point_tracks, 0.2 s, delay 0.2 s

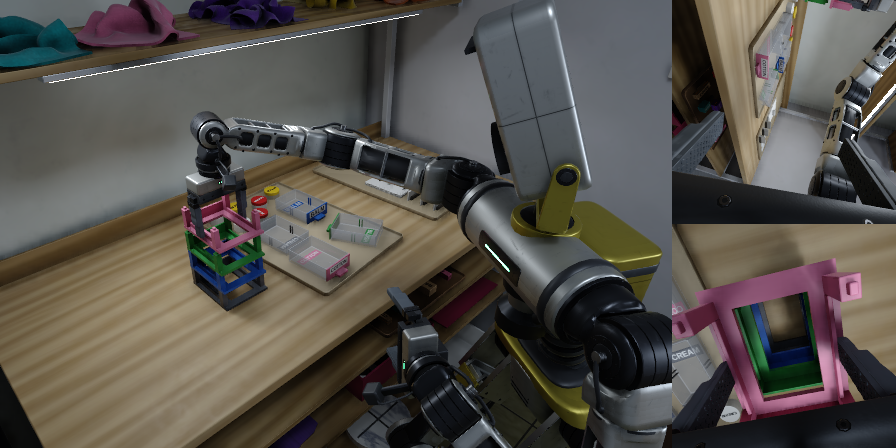R -246 -4 1068, -1 85 53, -71 37 -60, 95. L 100 170 847, -25 -36 90, -3 -92 -38, 110. Base. Camera 738, 1 -85 -53
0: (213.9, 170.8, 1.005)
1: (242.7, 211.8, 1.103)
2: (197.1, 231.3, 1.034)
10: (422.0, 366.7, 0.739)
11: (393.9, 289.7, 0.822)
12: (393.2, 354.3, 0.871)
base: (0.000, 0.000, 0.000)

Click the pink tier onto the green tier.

0: (213.3, 173.0, 1.008)
1: (241.0, 214.1, 1.104)
2: (197.9, 232.7, 1.039)
10: (422.1, 366.7, 0.739)
11: (394.0, 289.6, 0.822)
12: (393.2, 354.2, 0.871)
